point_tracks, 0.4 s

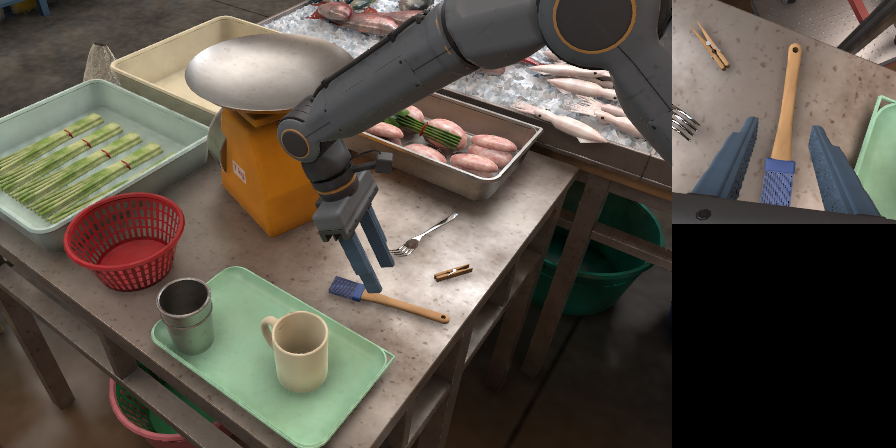R 71 80 962, 39 79 47, -39 61 -69, 52. Camera 752, 0 -76 -65
0: (350.7, 213.5, 0.905)
1: (385.5, 257.6, 0.987)
2: (370.8, 286.7, 0.937)

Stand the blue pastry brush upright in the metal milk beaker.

0: (350.8, 232.2, 0.927)
1: (384.8, 273.8, 1.009)
2: (370.4, 303.1, 0.959)
